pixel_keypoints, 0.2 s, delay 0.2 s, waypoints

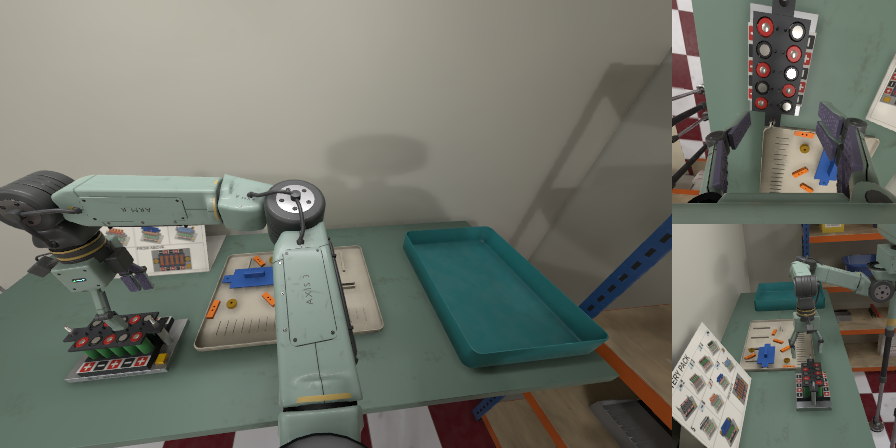R -427 164 476, -1 81 59, -23 -57 79, 84. Base. Camera 561, 0 -81 -58

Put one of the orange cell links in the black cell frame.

R331549617353633615354583586 B500500500
